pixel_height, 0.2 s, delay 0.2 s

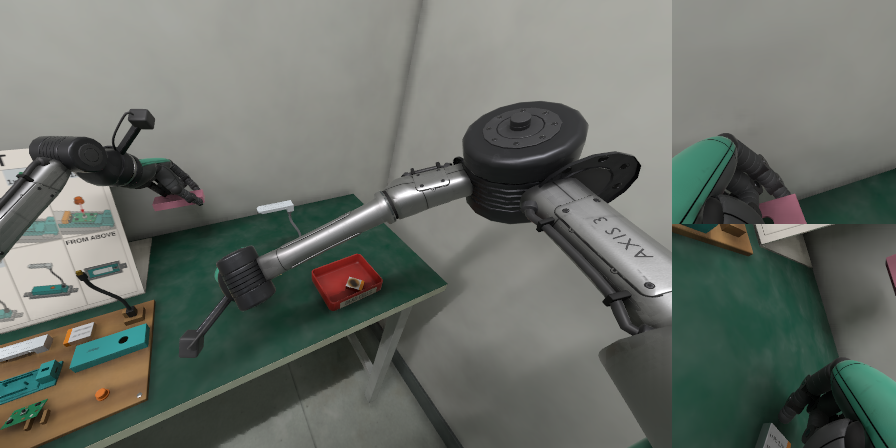R -153 428 332, 21 91 36, -82 -4 57, 24, tips 15 19 124, 15 74 125, 7 43 69, -10 41 60, -22 40 54. L -300 302 491, 53 81 25, 42 1 -91, 20, tips 15 -22 124, 15 -69 126, 6 -45 62, -10 -44 56, -22 -42 51. Base. Camera 446, 3 60 80, 100 -5 0

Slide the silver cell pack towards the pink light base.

R251288021501500499501t500499500i500502500m499500504r500499506l500500504 L196194144500500500485t502476493i503523492m500500500r500500500l500500500 B500500500
